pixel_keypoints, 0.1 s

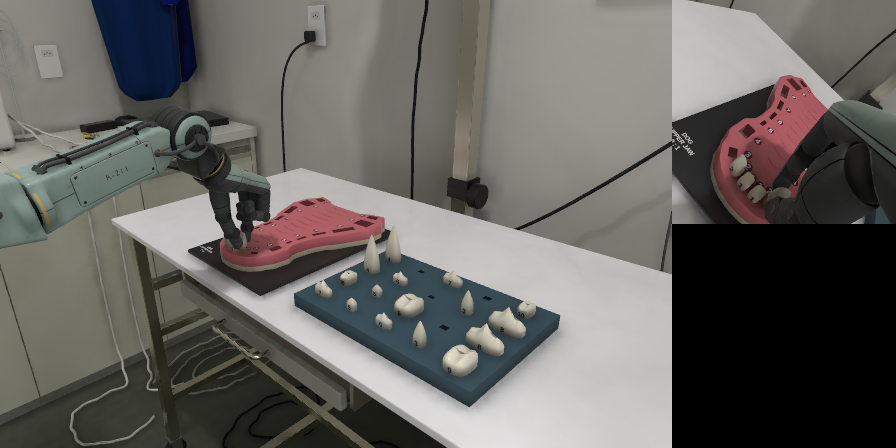R -175 22 950, 4 90 43, 49 -39 78, 0, tips 19 42 149, 21 69 151, 8 54 77, -14 51 69. Camera 1209, -3 -93 -38

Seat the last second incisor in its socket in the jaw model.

R398433503403525506409520501t500506498i501493498m500500500r500500500
